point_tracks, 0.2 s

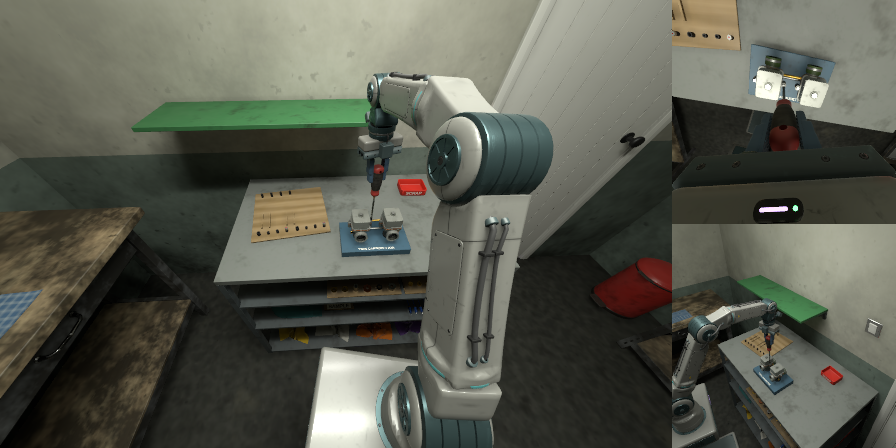R 120 -141 667, 2 74 67, 94 -24 23, 31. Camera 672, 0 -69 -72
0: (379.9, 135.1, 0.586)
1: (367.6, 177.2, 0.661)
2: (383.2, 174.0, 0.673)

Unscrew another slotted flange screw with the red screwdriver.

0: (379.2, 135.0, 0.589)
1: (368.0, 176.4, 0.666)
2: (380.9, 173.7, 0.676)
